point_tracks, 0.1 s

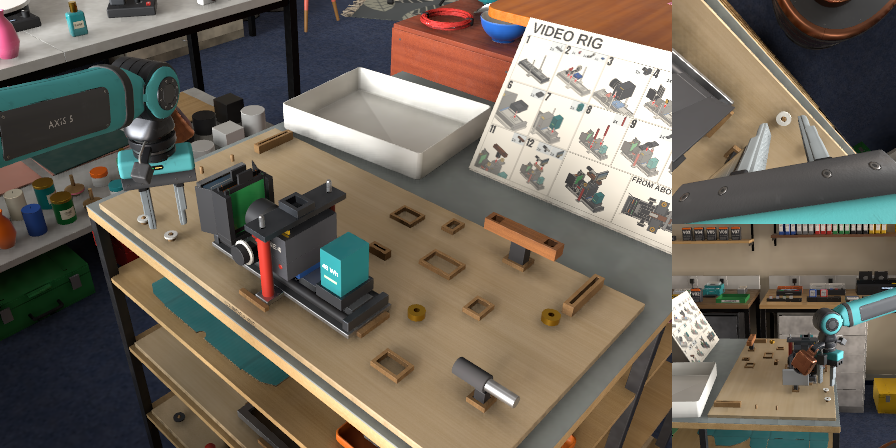R -274 -10 1093, 2 82 56, -97 16 -20, 37. Base. Camera 665, -1 -82 -57
0: (154.0, 151.5, 1.026)
1: (184.3, 214.1, 1.099)
2: (148.4, 219.6, 1.088)
base: (0.000, 0.000, 0.000)

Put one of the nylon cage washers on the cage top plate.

0: (154.7, 153.8, 1.027)
1: (184.8, 215.9, 1.101)
2: (148.9, 221.4, 1.089)
